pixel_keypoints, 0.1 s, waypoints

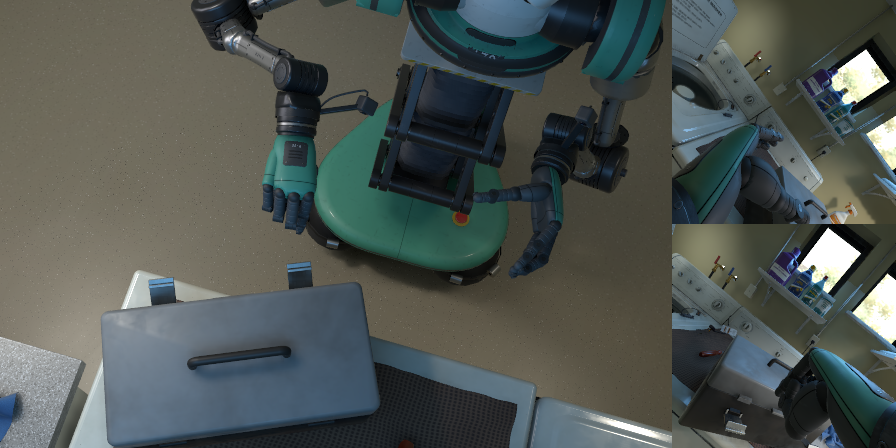R -57 3 1265, -10 79 60, -1 60 -80, 0, tips 21 44 80, 18 47 124, 6 44 75, -10 40 66, -22 39 60. L 241 10 1224, -89 37 -28, -44 -85 27, 96, tips 15 12 123, 21 -106 124, 4 -106 125, -13 -107 122, -28 -104 102. Camera 1432, 8 -34 -94

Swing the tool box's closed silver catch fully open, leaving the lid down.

R468388488t500500500i500501500m500500500r500500500l500500500 L728465500
